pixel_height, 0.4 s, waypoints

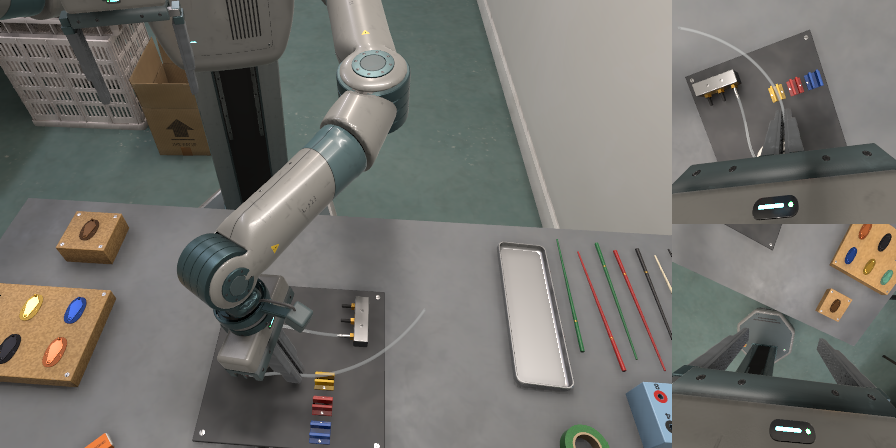R -299 425 630, 0 100 0, -98 0 -22, 128. L -58 672 260, 27 96 -7, -25 0 -97, 4. Camera 709, 1 77 63, 100 -1 0

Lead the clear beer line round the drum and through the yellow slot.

R148088284500500500500 L293369038500498501496
